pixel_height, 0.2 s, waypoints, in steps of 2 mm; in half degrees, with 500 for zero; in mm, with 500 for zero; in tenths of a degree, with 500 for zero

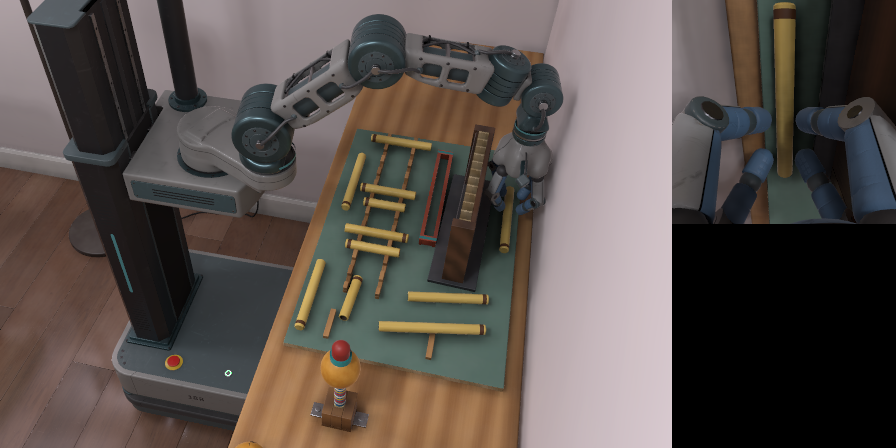R 356 978 982, 0 100 0, -52 0 85, 38, tips 0 -28 157, 28 0 158, 0 28 158, -28 0 157. Base. Camera 1877, 0 73 68, 100 -1 0

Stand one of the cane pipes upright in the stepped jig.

R509203441500500500501t500500500i500500499m500500500r500500500 B500500500
